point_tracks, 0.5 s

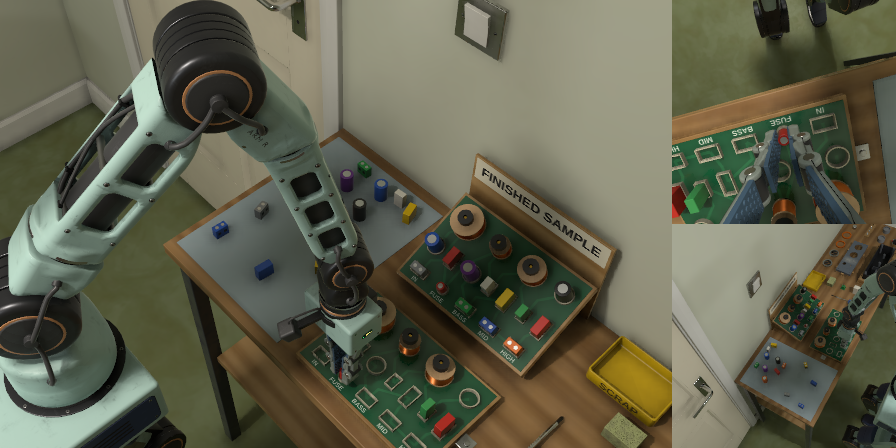R 12 215 1226, 2 63 78, -67 -57 48, 12. Base. Camera 1131, -1 -63 -77
0: (342.4, 323.4, 1.132)
1: (350.5, 372.9, 1.218)
2: (336.0, 358.9, 1.233)
base: (0.000, 0.000, 0.000)

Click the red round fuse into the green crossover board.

0: (342.7, 323.6, 1.133)
1: (347.8, 370.4, 1.222)
2: (338.9, 361.7, 1.231)
